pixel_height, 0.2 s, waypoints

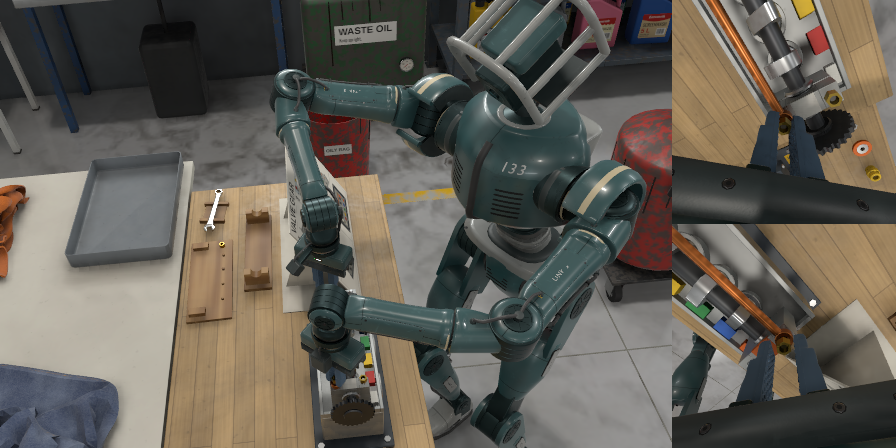R -75 1066 945, 0 100 1, -90 -1 43, 21. L -56 1070 722, 1 100 2, 81 1 -59, 12. Base. Camera 1257, -4 68 73, 100 5 0

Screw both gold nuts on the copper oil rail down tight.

R325285190500396499500 L335377188499596503489 B500500500
